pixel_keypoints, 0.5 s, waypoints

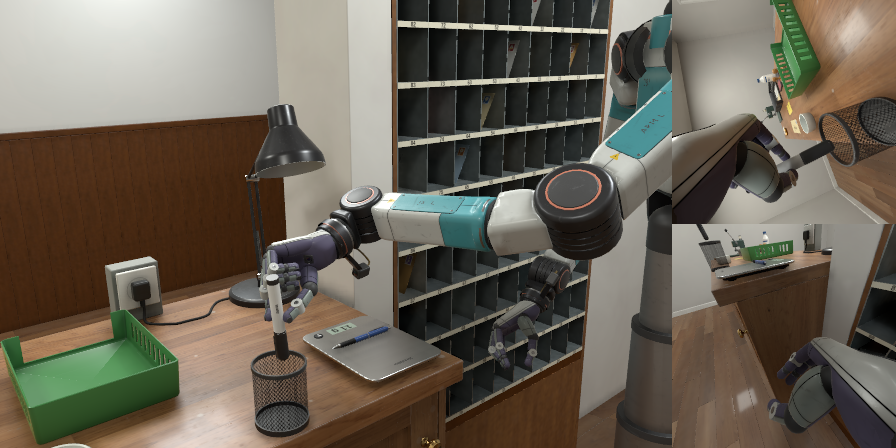R 382 290 1216, 3 88 -48, -97 13 18, 30, tips 15 25 122, 21 70 123, 4 71 122, -12 71 120, -28 72 108. L -81 126 810, -14 69 -71, 98 2 -17, 0, tips 15 -34 122, 16 -60 122, 7 -32 70, -8 -29 64, -17 -31 56. Camera 1407, -3 -97 -25

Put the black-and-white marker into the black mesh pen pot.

R669623500692701499664704501t500500500i500500500m500500500r500500500l500500500 L461589521452684523438683523t502490497i501507498m500500501r500500499l500500501
